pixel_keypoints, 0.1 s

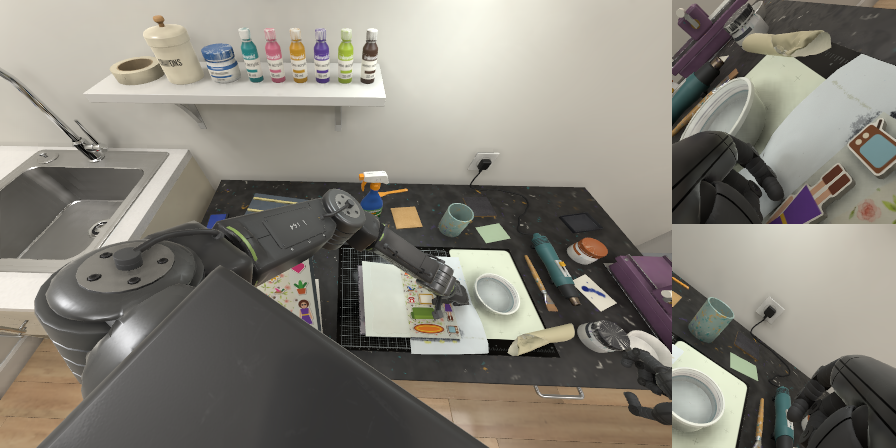R 493 264 384, 7 32 94, 24 -92 30, 22, tips 14 15 90, 14 63 92, 6 37 62, -8 34 55, -18 33 50. L 333 241 675, 0 58 82, -100 -3 1, 20, tips 14 -16 91, 15 -60 91, 6 -38 53, -8 -36 47, -18 -35 43. Base. Head 31 54. Camera 701, 0 -58 -81

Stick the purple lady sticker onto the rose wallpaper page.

R879777500786752498782706502t500500500i500500500m500500500r500500500l500500500 L628597489605616491614617491t500491500i499505500m500502509r500502508l501502507 E500500
